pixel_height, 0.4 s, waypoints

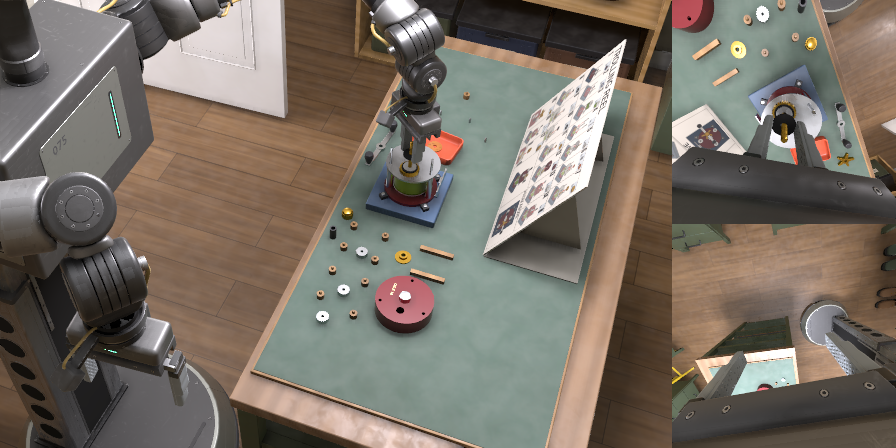R -232 960 570, 0 100 0, -96 0 27, 110. L 170 1246 1271, 0 100 -1, -47 0 88, 30. Base. Camera 1418, 1 76 65, 100 -2 0

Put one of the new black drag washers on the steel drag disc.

R134381458500499500500 L410154158501500500491 B500500500
